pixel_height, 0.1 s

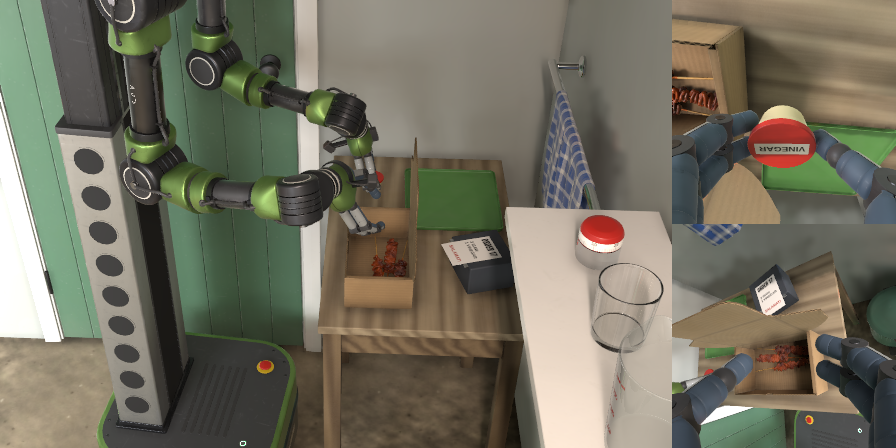R 73 1039 1381, 58 72 37, -4 48 -88, 50, tips 0 -34 146, 12 33 147, -12 33 147. L 87 1228 1755, 28 96 -1, 4 0 100, 41, tips 0 29 145, 12 -28 146, -12 -29 147. Base. Camera 1357, 0 61 79, 100 0 0

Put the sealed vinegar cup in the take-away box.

R373208318t500500500i500500500m500500500 L368195130499500503485t500496499i500503499m500505499 B500500500
